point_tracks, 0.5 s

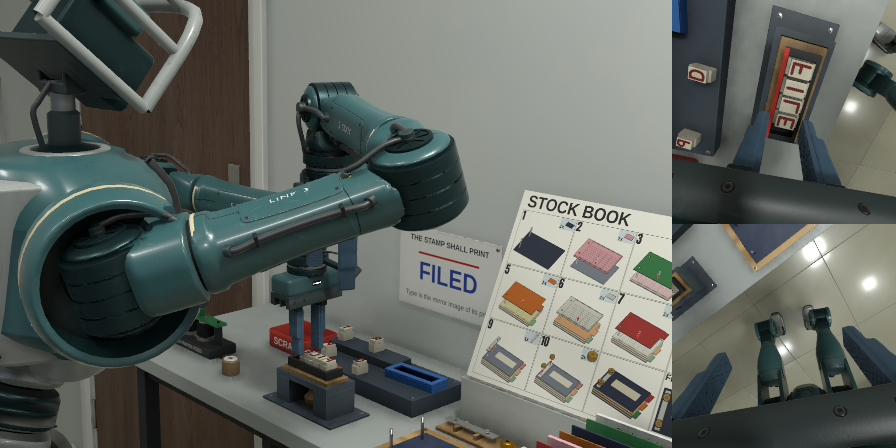R -8 57 1310, -1 97 22, 35 21 -91, 110. L -46 192 1628, 0 97 22, -74 15 -66, 30. Base. Camera 651, 1 -97 -22
0: (329.3, 175.8, 1.283)
1: (312.5, 255.1, 1.369)
2: (346.9, 280.4, 1.250)
10: (305.8, 270.6, 1.601)
11: (294.7, 346.2, 1.611)
12: (318.2, 339.0, 1.644)
base: (0.000, 0.000, 0.000)

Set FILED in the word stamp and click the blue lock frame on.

0: (329.2, 175.8, 1.283)
1: (312.5, 255.2, 1.369)
2: (346.9, 280.4, 1.250)
10: (319.5, 262.6, 1.611)
11: (318.0, 339.4, 1.614)
12: (321.3, 329.1, 1.662)
